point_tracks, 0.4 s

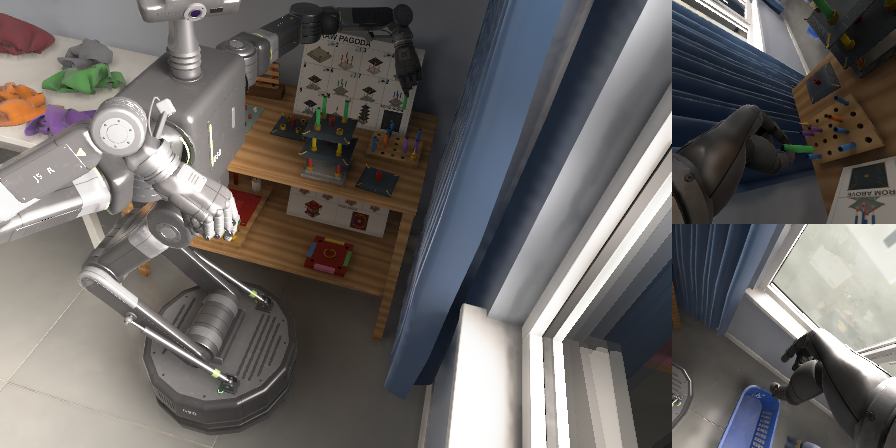R -206 12 816, -8 71 70, 98 16 -6, 23, tips 15 20 125, 15 73 125, 7 44 74, -10 40 66, -22 39 59. L 229 -427 1593, 27 70 66, 5 -70 71, 1, tips 15 -34 124, 16 -56 126, 7 -44 66, -10 -40 59, -21 -41 53. Base. Camera 1757, 8 -71 -70
0: (202.5, 173.5, 0.733)
1: (197.8, 228.3, 0.818)
2: (223.2, 232.6, 0.815)
3: (0.015, 0.020, 0.125)
4: (0.015, 0.073, 0.125)
5: (0.007, 0.044, 0.074)
6: (-0.010, 0.040, 0.066)
7: (-0.022, 0.039, 0.059)
10: (399.3, 56.3, 1.513)
11: (405.8, 88.9, 1.600)
12: (406.1, 92.3, 1.585)
13: (0.015, -0.034, 0.124)
14: (0.016, -0.056, 0.126)
15: (0.007, -0.044, 0.066)
16: (-0.010, -0.040, 0.059)
17: (-0.021, -0.041, 0.053)
base: (0.000, 0.000, 0.000)

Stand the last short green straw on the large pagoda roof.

0: (201.8, 173.5, 0.733)
1: (197.3, 228.2, 0.818)
2: (222.7, 232.5, 0.815)
4: (0.015, 0.074, 0.125)
7: (-0.021, 0.039, 0.059)
10: (390.6, 42.0, 1.445)
11: (398.1, 77.3, 1.531)
12: (398.1, 80.5, 1.517)
13: (0.016, -0.042, 0.122)
14: (0.017, -0.049, 0.123)
15: (0.007, -0.044, 0.064)
16: (-0.010, -0.043, 0.057)
17: (-0.021, -0.041, 0.052)
